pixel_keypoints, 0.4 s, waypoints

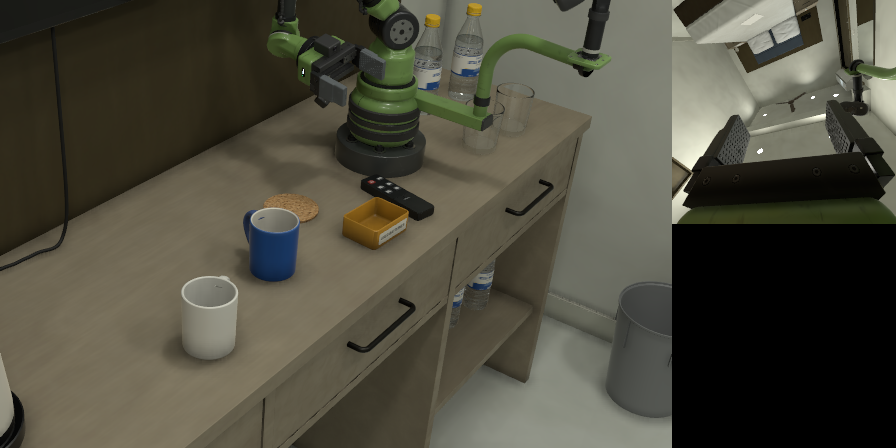R 40 -246 1783, 76 47 -45, 65 -51 56, 94. Camera 1704, 8 -85 -52

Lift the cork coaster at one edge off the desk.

R465246495497313498537274502
